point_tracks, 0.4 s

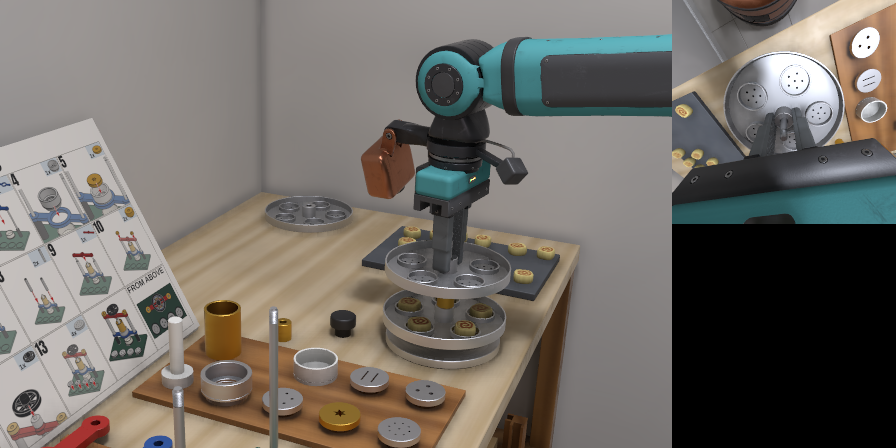R 139 42 1101, -2 94 35, -56 27 -78, 23. Camera 536, 2 -94 -35
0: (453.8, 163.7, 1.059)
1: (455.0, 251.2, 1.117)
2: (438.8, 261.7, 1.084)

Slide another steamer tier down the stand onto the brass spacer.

0: (452.7, 180.7, 1.066)
1: (456.9, 264.9, 1.130)
2: (435.1, 279.6, 1.085)
